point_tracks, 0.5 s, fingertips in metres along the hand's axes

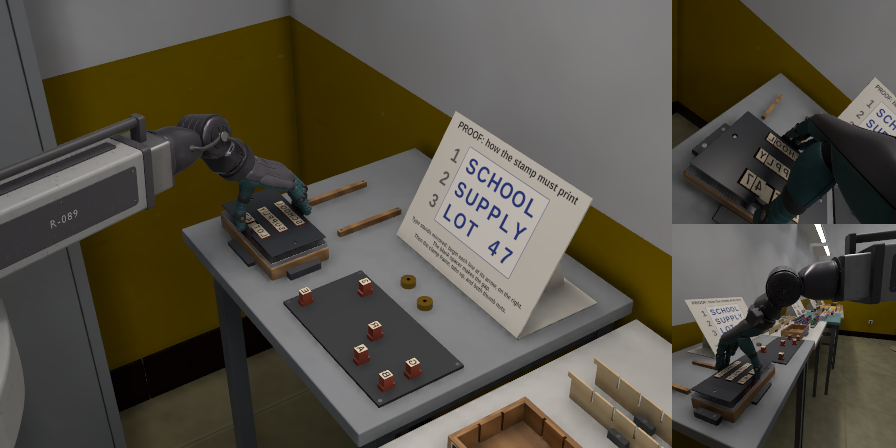R -113 -19 1647, 3 81 59, 85 -33 41, 93, tips 15 -10 122, 21 104 119, 4 104 123, -13 103 120, -28 97 101. Base. Camera 963, -4 -83 -56
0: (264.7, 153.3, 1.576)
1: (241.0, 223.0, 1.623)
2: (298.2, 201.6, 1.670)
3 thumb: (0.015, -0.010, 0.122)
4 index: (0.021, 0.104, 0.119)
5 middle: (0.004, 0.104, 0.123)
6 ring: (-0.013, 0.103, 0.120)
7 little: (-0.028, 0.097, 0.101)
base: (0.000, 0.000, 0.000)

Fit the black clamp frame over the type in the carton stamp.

0: (264.8, 158.3, 1.581)
1: (243.6, 226.8, 1.630)
2: (296.0, 207.0, 1.673)
3 thumb: (0.014, 0.015, 0.124)
4 index: (0.021, 0.093, 0.122)
5 middle: (0.004, 0.099, 0.124)
6 ring: (-0.012, 0.097, 0.121)
